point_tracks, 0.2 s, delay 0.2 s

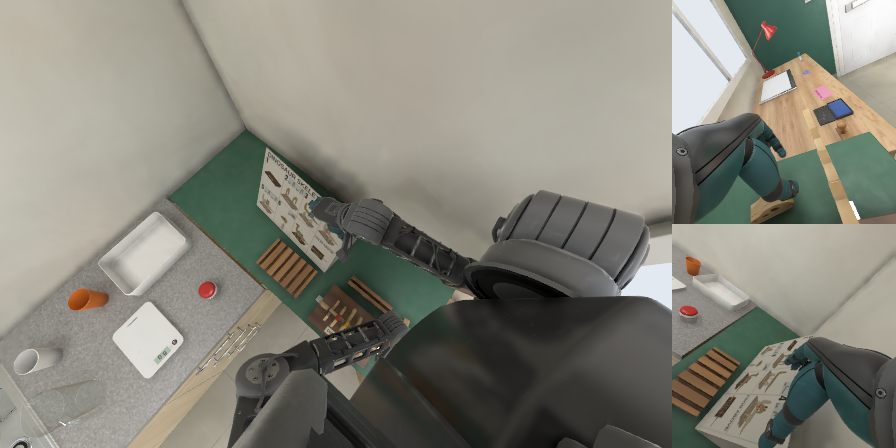R -24 4 672, 0 31 95, -77 -61 20, 96, tips 15 -12 123, 21 106 124, 4 106 125, -13 107 122. L 231 426 808, -6 42 91, -89 -44 14, 24, tips 15 -20 124, 15 -74 126, 6 -43 74, -10 -40 66. Base. Camera 977, 0 -31 -95
0: (324.9, 208.6, 0.559)
1: (342.6, 237.3, 0.661)
2: (311.1, 212.0, 0.684)
3: (0.015, -0.012, 0.123)
4: (0.021, 0.106, 0.124)
5: (0.004, 0.106, 0.125)
6: (-0.013, 0.107, 0.122)
10: (416.5, 351.9, 0.699)
11: (397.5, 346.0, 0.811)
12: (409.5, 352.6, 0.805)
13: (0.015, -0.020, 0.124)
14: (0.015, -0.074, 0.126)
15: (0.006, -0.043, 0.074)
16: (-0.010, -0.040, 0.066)
base: (0.000, 0.000, 0.000)

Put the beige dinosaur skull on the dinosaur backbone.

0: (324.9, 208.5, 0.558)
1: (342.7, 237.2, 0.661)
2: (311.2, 212.0, 0.684)
10: (415.4, 337.5, 0.712)
11: (398.6, 329.5, 0.829)
12: (410.1, 336.2, 0.823)
13: (0.015, -0.019, 0.124)
